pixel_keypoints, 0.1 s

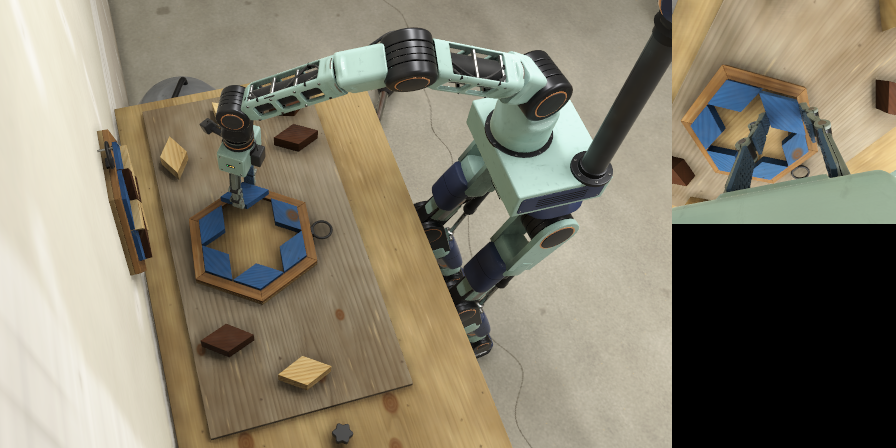R -205 -77 1690, -4 51 86, 32 -81 50, 54. Base. Camera 1509, 5 -51 -86

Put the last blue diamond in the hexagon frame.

R405404502403467503414435500 B500500500
